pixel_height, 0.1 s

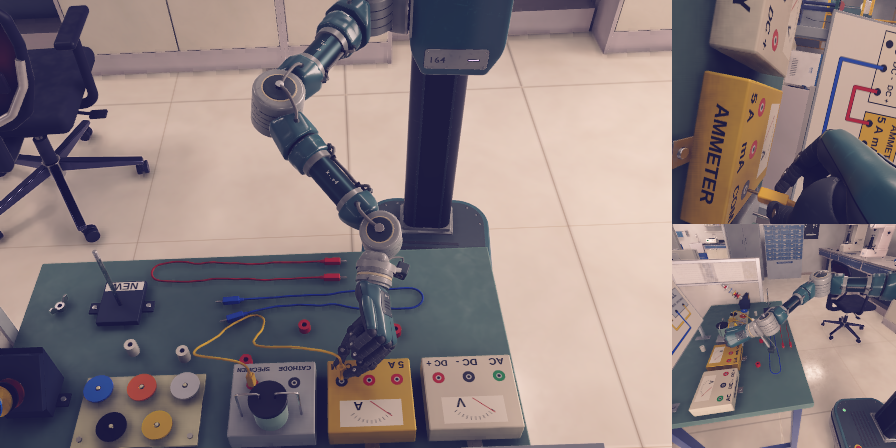R -23 953 541, -68 53 -50, 58 -2 -81, 1, tips 15 36 124, 16 59 125, 7 45 64, -10 43 57, -21 42 52. Base. Camera 1039, -3 75 67, 100 4 0

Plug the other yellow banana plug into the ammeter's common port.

R344366080500500500499t500507498i501493498m500500500r500500499l500500499
